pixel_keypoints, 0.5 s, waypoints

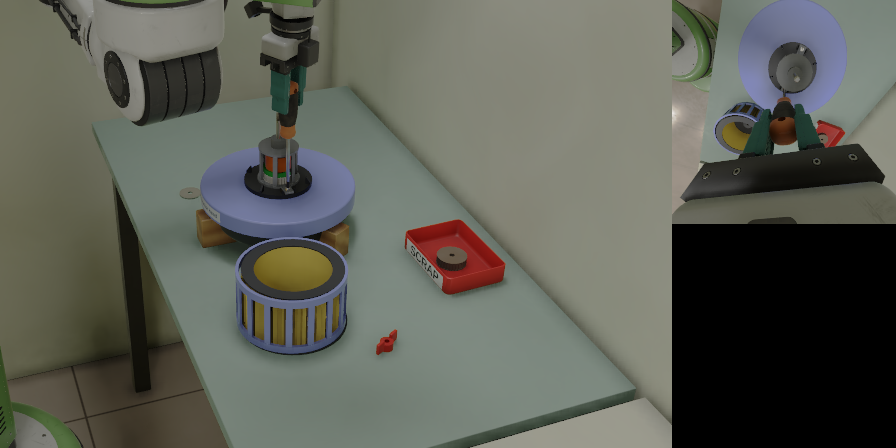R -80 -203 1640, -7 83 56, 55 -43 71, 31. Base. Camera 998, 3 -84 -54

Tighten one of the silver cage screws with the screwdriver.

R452218500440316513465319489 B500500500
